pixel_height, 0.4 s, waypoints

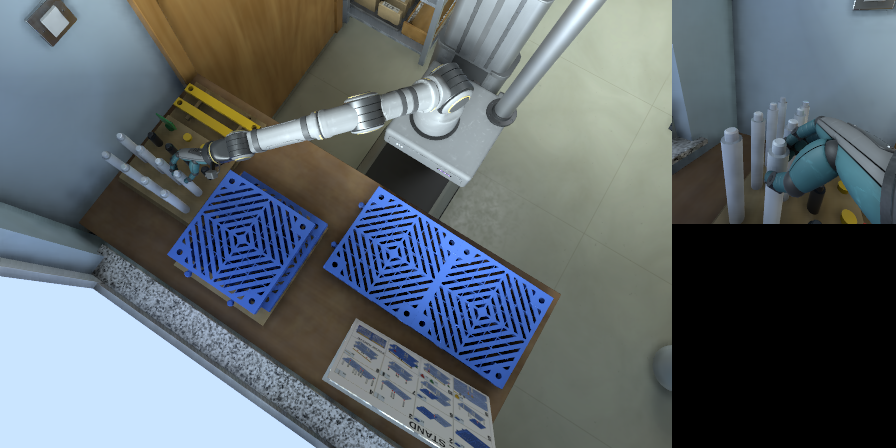R -421 1098 381, -48 73 -48, -81 -17 56, 23, tips 13 23 104, 18 59 105, 4 59 105. Base. Camera 1264, 0 98 22, 100 1 0

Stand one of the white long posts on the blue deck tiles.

R181175166501499500477t503518496i500485495m500485493 B500500500
